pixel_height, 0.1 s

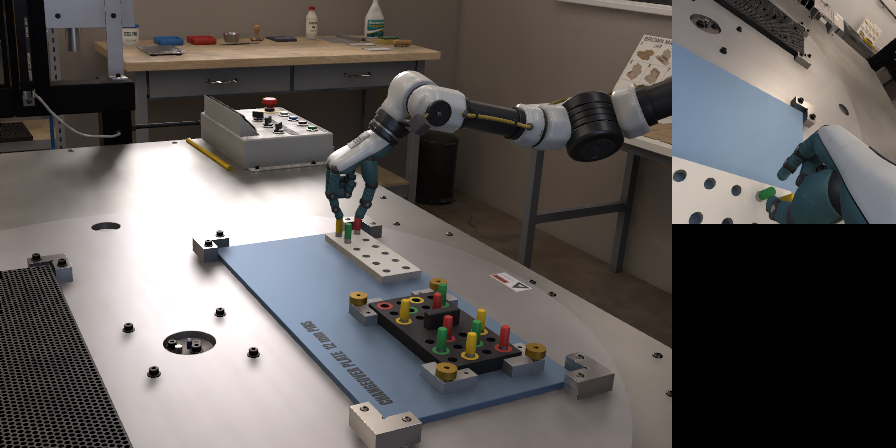R 39 453 1358, 0 100 0, -98 0 -20, 10, tips 15 29 124, 15 64 126, 6 44 74, -10 40 66, -21 39 59. Base. Camera 533, 1 33 94, 100 -4 0

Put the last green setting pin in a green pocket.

R347220062500500500499t500500500i500500500m500500501r500500500l500500499 B500500500
